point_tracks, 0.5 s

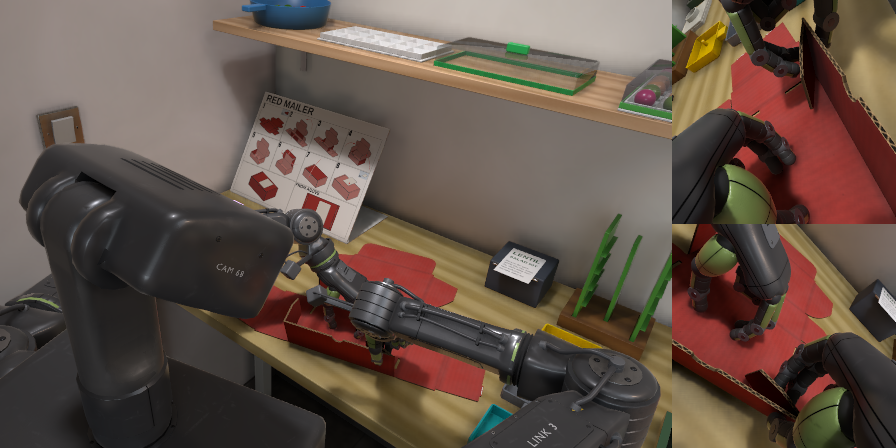R 77 227 936, -3 84 54, 39 -49 78, 15, tips 15 36 122, 23 73 124, 7 61 124, -10 40 63, -21 39 57. L 19 201 1051, -6 86 51, -95 -20 23, 36, tips 15 -21 124, 24 -73 125, 6 -73 125, -10 -40 66, -21 -39 60. Base. Camera 715, 6 -86 -50
0: (385.2, 301.1, 0.871)
1: (376.1, 360.7, 0.922)
2: (382.6, 346.9, 0.950)
3: (0.015, 0.036, 0.122)
4: (0.023, 0.073, 0.124)
5: (0.007, 0.061, 0.124)
6: (-0.010, 0.040, 0.063)
7: (-0.021, 0.039, 0.057)
10: (349.6, 275.9, 0.990)
11: (331.1, 322.1, 1.058)
12: (358.8, 329.3, 1.045)
13: (0.015, -0.021, 0.124)
14: (0.024, -0.073, 0.125)
15: (0.006, -0.073, 0.125)
16: (-0.010, -0.040, 0.066)
17: (-0.021, -0.039, 0.060)
base: (0.000, 0.000, 0.000)

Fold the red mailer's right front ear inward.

0: (384.4, 299.2, 0.875)
1: (377.0, 355.7, 0.932)
2: (380.8, 347.8, 0.948)
3: (0.016, 0.038, 0.123)
4: (0.023, 0.072, 0.125)
5: (0.006, 0.057, 0.123)
6: (-0.010, 0.040, 0.059)
7: (-0.021, 0.040, 0.054)
10: (349.8, 284.5, 0.999)
11: (327.0, 328.5, 1.067)
12: (358.9, 337.7, 1.053)
13: (0.015, -0.021, 0.125)
14: (0.026, -0.090, 0.126)
15: (0.006, -0.075, 0.127)
17: (-0.021, -0.040, 0.059)
